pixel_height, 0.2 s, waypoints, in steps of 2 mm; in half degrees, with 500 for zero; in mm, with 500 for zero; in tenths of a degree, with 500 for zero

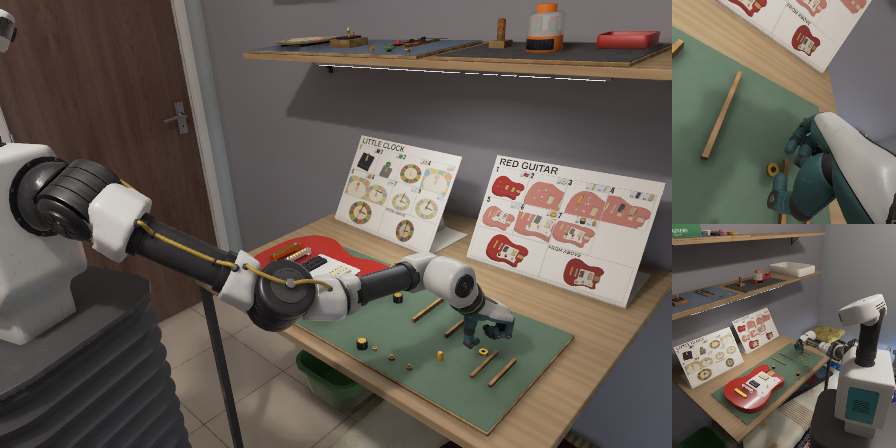R 255 687 870, 0 100 0, 88 0 48, 14, tips 17 26 106, 17 67 107, 6 44 74, -10 41 66, -22 39 59. Base. Camera 1504, -3 41 91, 100 8 0

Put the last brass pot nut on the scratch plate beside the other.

R483347402500500501501t500500500i499500500m500500500r500500499l500500500 B500500500
